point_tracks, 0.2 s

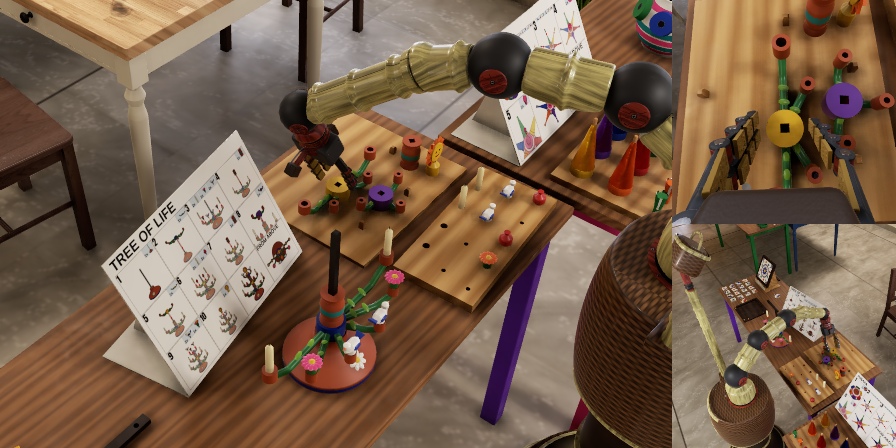R 1 -105 2025, 25 40 88, 79 44 -42, 66. Base. Camera 1387, 4 -72 -69
0: (321.0, 148.9, 1.919)
1: (320.2, 166.6, 2.043)
2: (351.4, 183.0, 2.007)
base: (0.000, 0.000, 0.000)

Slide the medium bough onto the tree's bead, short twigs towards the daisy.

0: (320.9, 156.8, 1.932)
1: (319.9, 173.8, 2.056)
2: (351.0, 190.3, 2.020)
